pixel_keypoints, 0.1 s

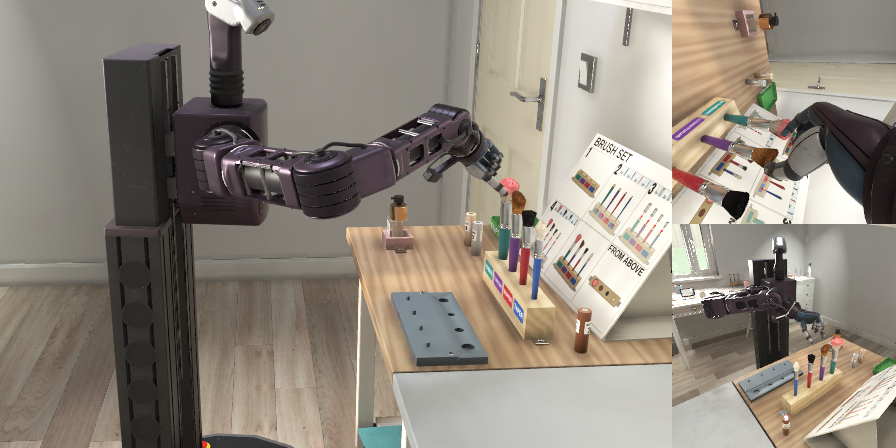R 292 -68 1498, 71 66 26, -6 -32 95, 27, tips 13 12 105, 13 67 105, 5 36 63, -8 34 56, -18 33 50. Base. Camera 637, 1 -95 -32

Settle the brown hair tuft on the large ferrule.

R619378499666451499658439503t500500500i500500500m500500499r500500500l500500499 B500500500
